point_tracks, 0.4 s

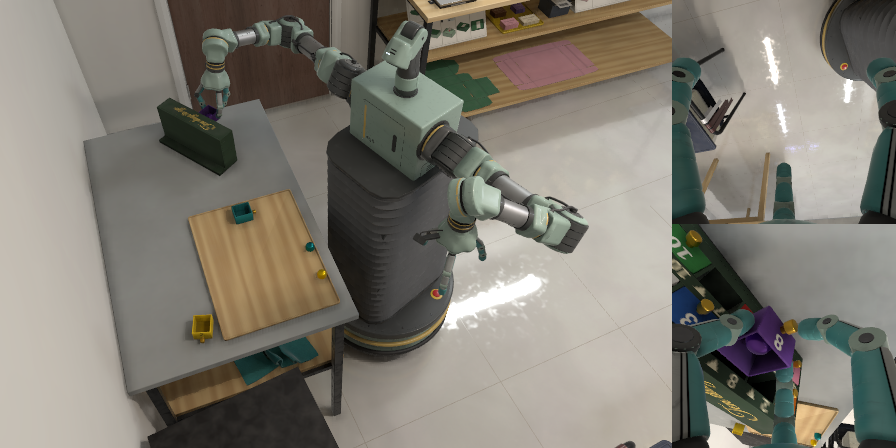R -413 -393 2030, -13 75 65, 99 17 0, 46, tips 0 -37 146, 20 11 144, -28 17 147. L 269 90 1404, -1 62 79, -67 -59 46, 142, tips 0 82 147, 71 -41 147, -71 -41 147. Base. Camera 1467, 1 -62 -79
0: (214.4, 76.2, 1.952)
1: (205.0, 106.5, 2.030)
2: (223.9, 109.8, 2.030)
3: (0.000, -0.037, 0.146)
4: (0.020, 0.011, 0.144)
5: (-0.028, 0.017, 0.147)
10: (457.3, 230.1, 1.310)
11: (423.5, 240.2, 1.441)
12: (475.1, 282.6, 1.367)
13: (0.000, 0.082, 0.147)
14: (0.071, -0.041, 0.147)
15: (-0.071, -0.041, 0.147)
base: (0.000, 0.000, 0.000)

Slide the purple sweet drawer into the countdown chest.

0: (211.7, 78.1, 1.946)
1: (204.7, 108.9, 2.023)
2: (219.2, 111.3, 2.023)
3: (0.000, -0.030, 0.144)
4: (0.019, 0.011, 0.144)
5: (-0.021, 0.007, 0.143)
10: (457.3, 230.1, 1.310)
11: (423.5, 240.2, 1.441)
12: (475.1, 282.6, 1.368)
